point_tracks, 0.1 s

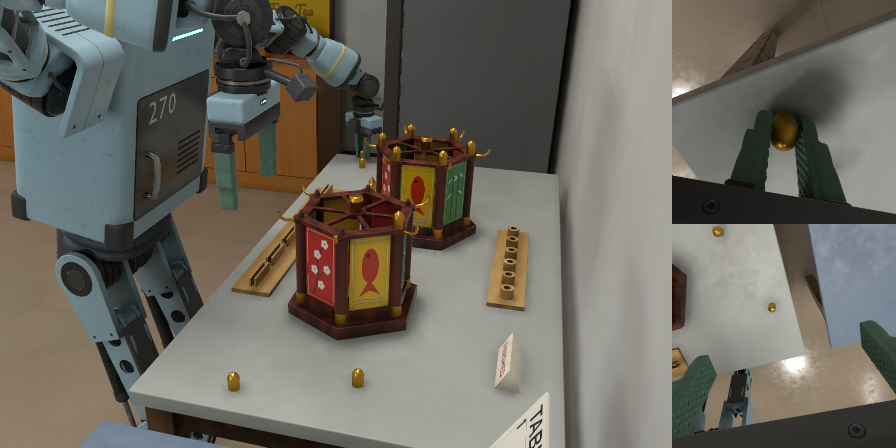R -110 -53 880, 0 91 41, -30 39 -87, 110. L 80 -208 2066, 0 91 40, 64 31 -70, 19. Base. Camera 690, 0 -91 -42
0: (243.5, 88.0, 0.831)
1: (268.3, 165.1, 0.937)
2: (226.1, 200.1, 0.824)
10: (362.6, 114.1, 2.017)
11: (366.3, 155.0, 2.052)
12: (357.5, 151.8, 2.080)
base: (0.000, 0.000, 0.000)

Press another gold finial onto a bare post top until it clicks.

0: (243.0, 87.9, 0.830)
1: (268.2, 164.9, 0.936)
2: (225.8, 200.1, 0.824)
10: (362.2, 105.6, 1.996)
11: (363.8, 146.4, 2.037)
12: (359.3, 144.8, 2.051)
